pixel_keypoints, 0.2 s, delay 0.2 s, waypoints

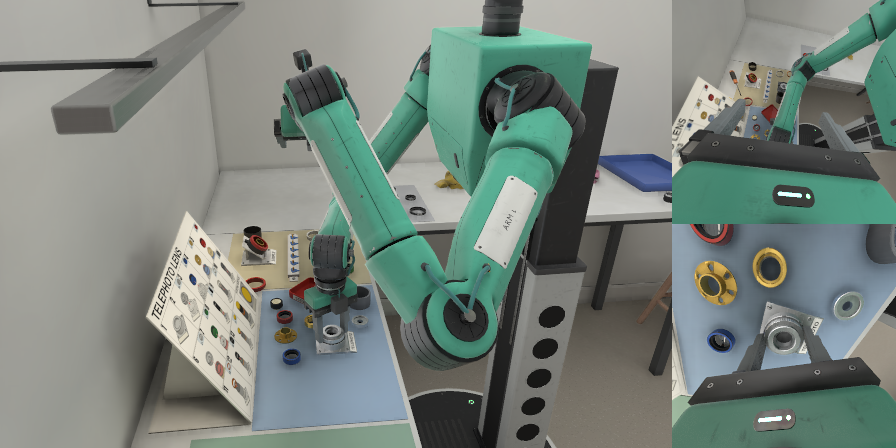R -10 244 1177, 2 89 45, 84 -25 47, 56. L -36 -155 952, -2 14 99, 100 -5 3, 110. Base. Camera 776, -1 -90 -44

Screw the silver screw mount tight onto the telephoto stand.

R494591500477659513514658484 L478339501514371501444375501 B500500500
